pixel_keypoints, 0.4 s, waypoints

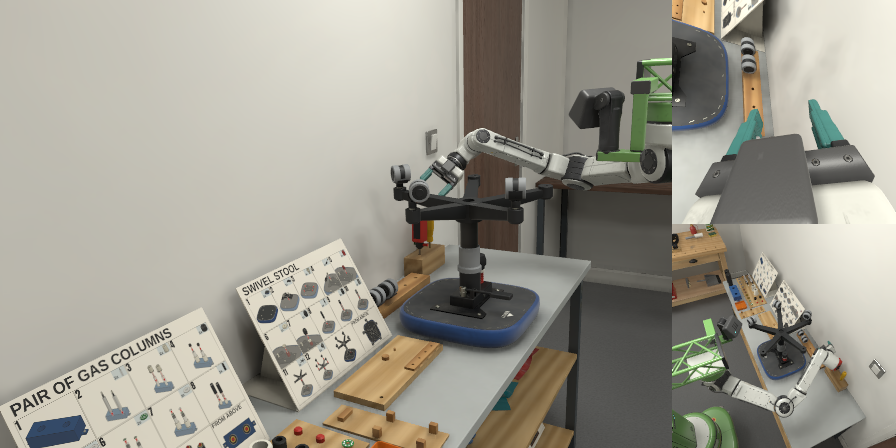R 293 -103 1940, -69 69 -21, -72 -63 28, 68. Base. Camera 729, -6 -97 -25

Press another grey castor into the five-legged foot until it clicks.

R614488517600538517579513517
